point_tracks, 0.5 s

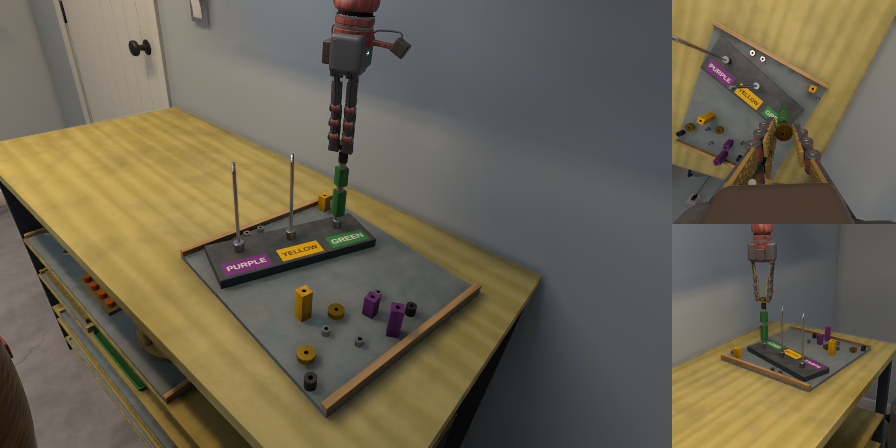R 15 -158 741, -8 84 54, 30 -50 81, 26. Base. Camera 496, 8 -83 -54
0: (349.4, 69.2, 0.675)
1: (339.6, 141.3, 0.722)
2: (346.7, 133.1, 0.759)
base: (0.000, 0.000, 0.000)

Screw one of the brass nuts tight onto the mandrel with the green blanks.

0: (349.4, 70.9, 0.678)
1: (336.8, 141.5, 0.728)
2: (349.4, 135.5, 0.758)
